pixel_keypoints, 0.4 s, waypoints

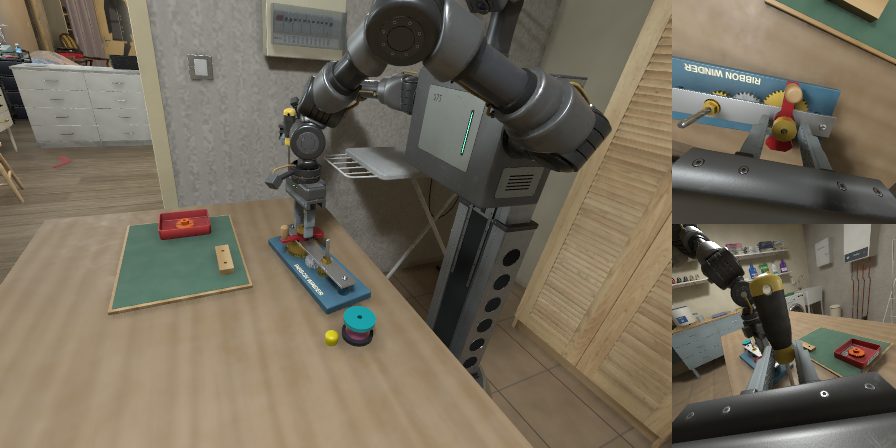R -132 -237 946, -15 50 -86, -99 -14 9, 26. L -76 8 778, -8 88 47, -51 -44 74, 41. Base. Camera 462, 8 -88 -47

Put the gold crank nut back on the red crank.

R463359500457375501449375499 L469432500458497489476509512 B500500500
